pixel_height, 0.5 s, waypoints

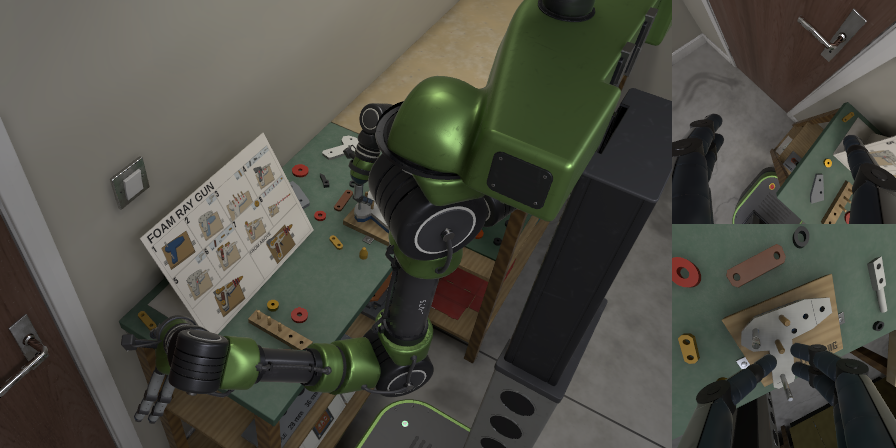R 134 1188 1210, 23 97 9, 72 -24 65, 15, tips 0 -17 145, 12 16 146, -12 15 146. L -283 994 573, -49 87 8, -7 -13 99, 126, tips 0 75 145, 12 -74 147, -12 -74 147. Base. Camera 1281, 2 73 68, 100 -3 0

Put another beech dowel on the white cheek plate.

R365201109499488500501t500500500i500500500m500501500 L151372287i500500500 B500500500
